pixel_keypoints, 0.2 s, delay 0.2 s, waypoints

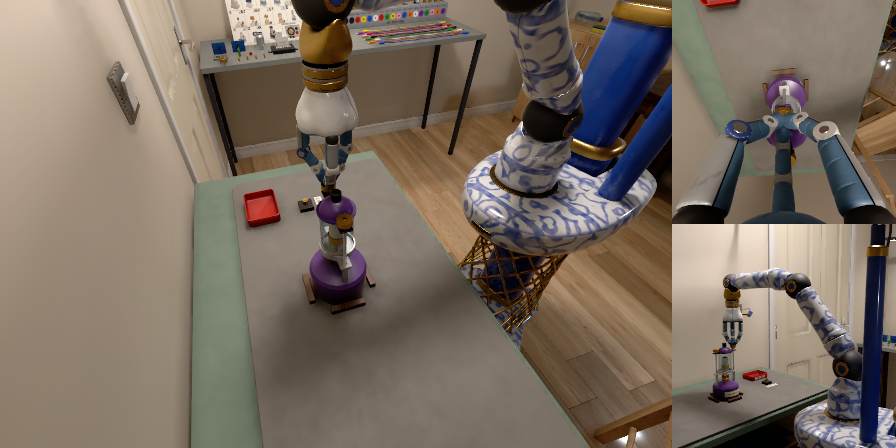R -12 -80 534, 1 72 70, 95 22 -24, 0, tips 0 -8 147, 5 3 147, -6 2 147. Base. Camera 567, -2 -71 -70

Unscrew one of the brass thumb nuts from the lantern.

R487318493482419503499429487t500489499i511506499m490507499 B500500500
